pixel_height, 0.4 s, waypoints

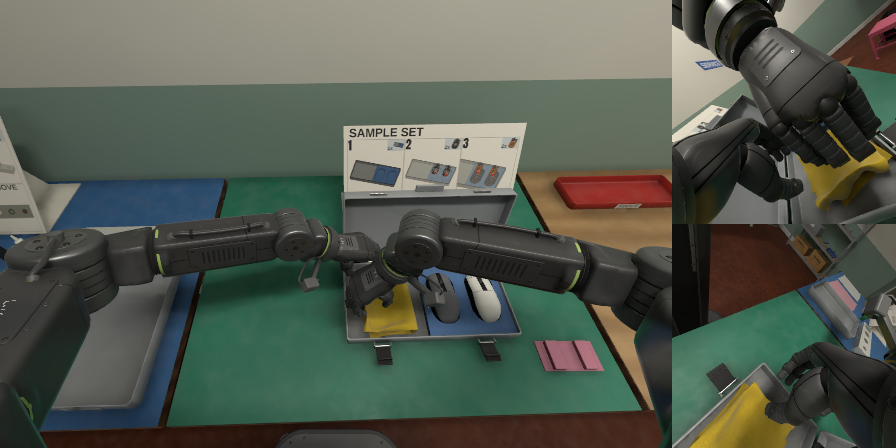R 73 567 239, 22 97 4, -95 23 -20, 32, tips 13 17 105, 17 62 105, 3 62 105, -11 62 102, -23 63 92. L 58 567 318, 22 97 5, -95 23 -20, 33, tips 13 -17 105, 17 -62 105, 3 -62 106, -11 -61 102, -23 -64 91. Base. Head 0 52. Camera 684, 0 79 61, 100 0 0

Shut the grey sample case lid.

R373306116500500500507t500489501i499513501m501486489r501489494l501495499 L363269117500500500501t500500500i500499500m500500500r500500500l500500500 B500500500 E499500
